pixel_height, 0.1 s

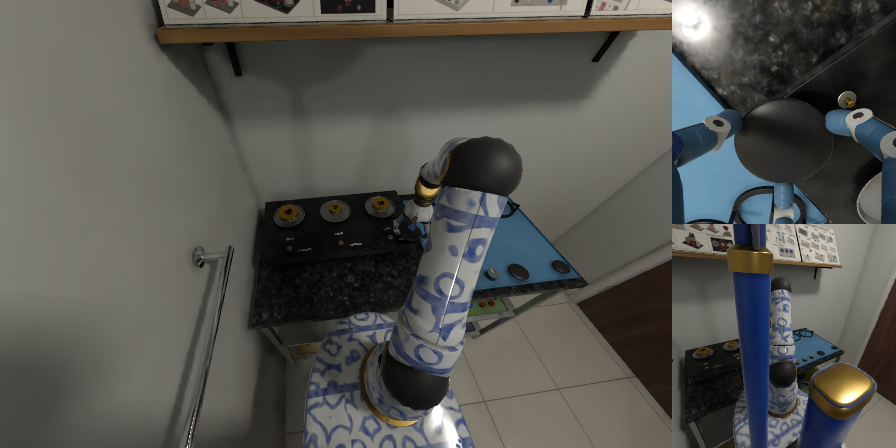R 273 636 510, 1 100 0, -52 0 85, 73, tips 0 -45 147, 39 22 146, -38 22 146. Base. Camera 761, 0 76 65, 100 0 0

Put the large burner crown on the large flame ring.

R393225133500511500485t500512498i487491497m514492497 B500500500
